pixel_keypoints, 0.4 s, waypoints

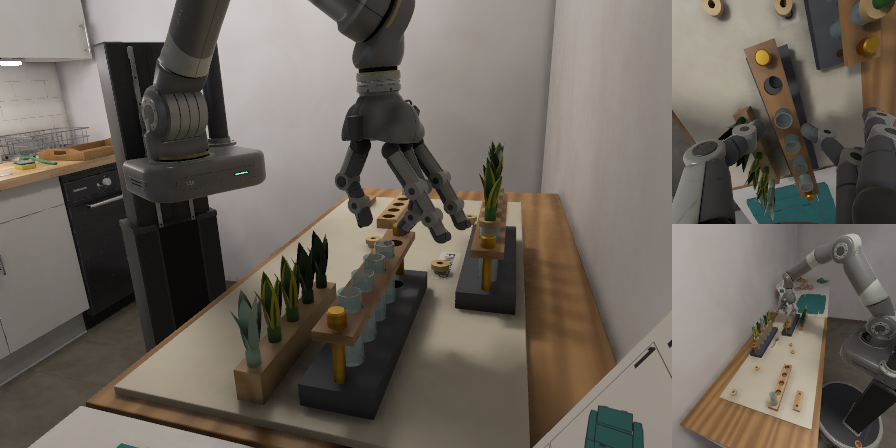R 71 -11 695, 7 95 30, 76 14 -63, 47, tips 0 -37 176, 30 108 170, 0 34 178, -30 109 169. Camera 380, -5 -95 -30

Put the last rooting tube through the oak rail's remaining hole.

R545290550530408552570413548t500496500i500516488m500505500r500515488
